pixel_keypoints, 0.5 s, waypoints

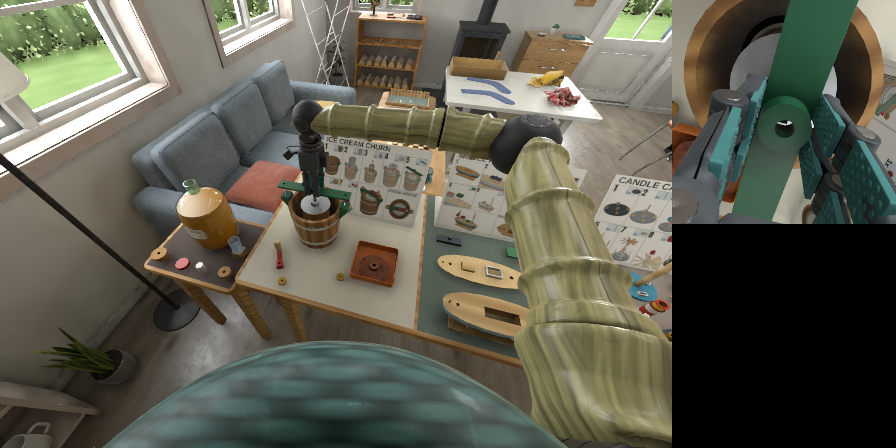R -71 -123 824, 0 66 75, 27 -73 63, 36. Base. Head 1 49. Camera 1540, 0 -66 -75

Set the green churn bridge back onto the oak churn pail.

R476411534478457544479451517 B500500500
